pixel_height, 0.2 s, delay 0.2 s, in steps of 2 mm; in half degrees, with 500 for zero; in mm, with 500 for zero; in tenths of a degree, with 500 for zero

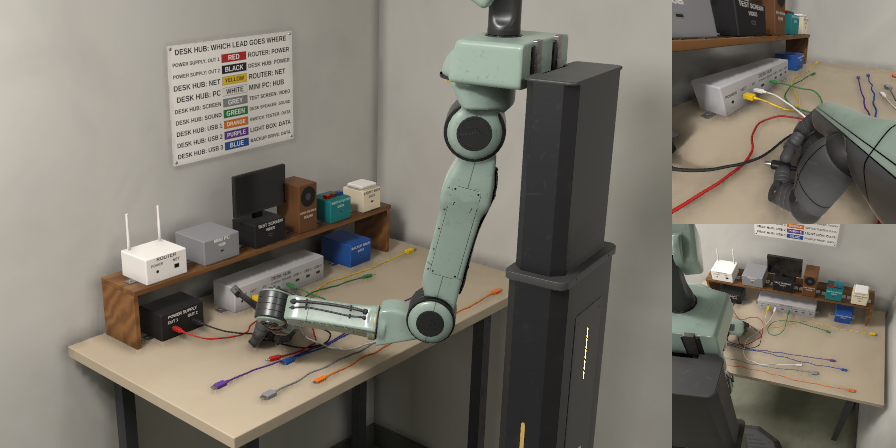R -179 982 2052, -43 83 36, 57 -7 82, 0, tips 24 41 128, 26 66 130, 8 53 88, -14 49 78. Base. Camera 1760, 0 32 95, 100 0 0

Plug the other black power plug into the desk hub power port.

R262337392500500500500t501523488i503478486m500500493r500500495 B500500500
